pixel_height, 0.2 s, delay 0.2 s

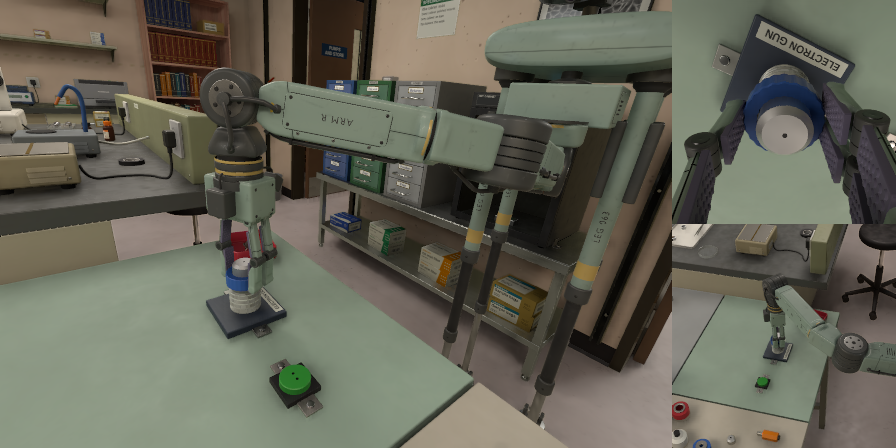R -126 258 444, 0 100 0, 88 0 -47, 52. Camera 333, 2 36 93, 100 -6 0

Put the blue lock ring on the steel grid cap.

R243270075500597500491
